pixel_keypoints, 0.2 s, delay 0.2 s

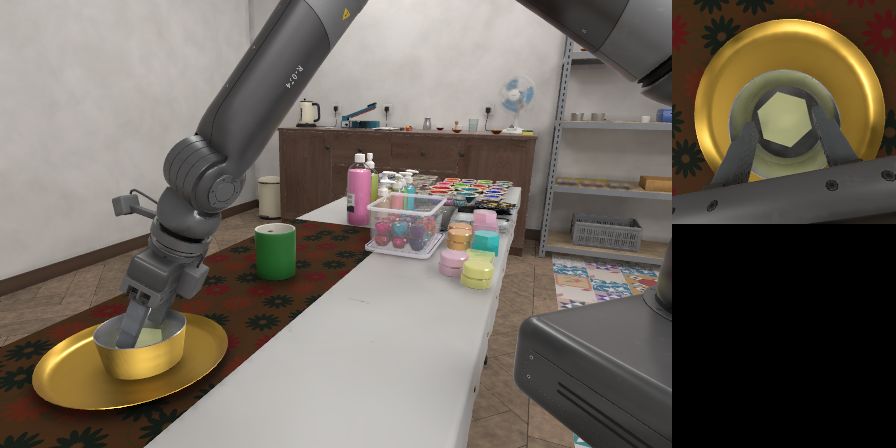R -248 133 570, -44 85 30, 15 -26 96, 59. Camera 1025, 1 -97 -26

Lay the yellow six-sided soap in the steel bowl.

R349437453297581452332548458
